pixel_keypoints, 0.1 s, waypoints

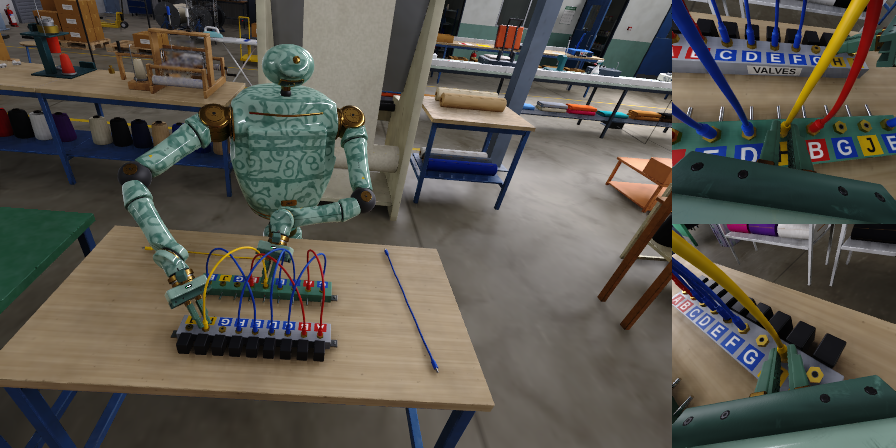R -370 275 995, 48 87 -9, -71 33 -62, 12. L -225 183 1152, -24 95 -20, -96 -21 17, 11. Base. Camera 870, 9 -82 -56

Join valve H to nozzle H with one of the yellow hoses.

R350594507372647508366653515 L440534504428587507433588508 B500500500
